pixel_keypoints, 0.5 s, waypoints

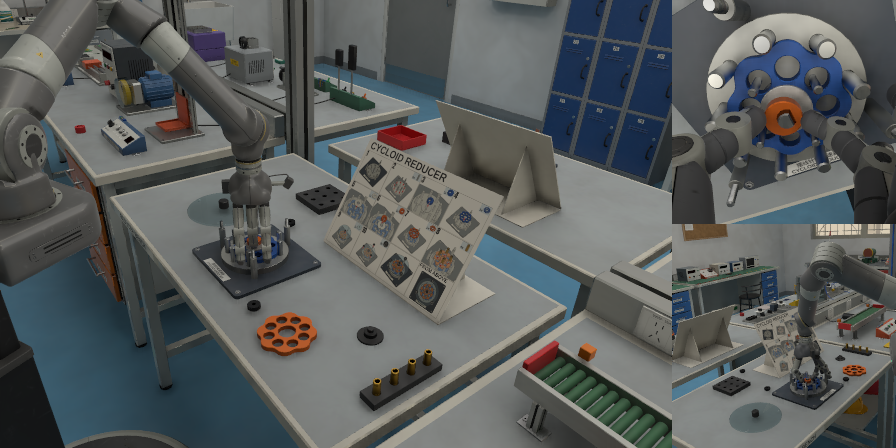R -204 28 1288, -2 87 49, 14 49 -86, 30, tips 0 -28 176, 30 95 176, 0 25 178, -30 97 176. Base. Camera 722, 2 -87 -48

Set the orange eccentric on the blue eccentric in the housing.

R414450501417507504417525497t500496500i500500500m500504500r500500500 B500500499
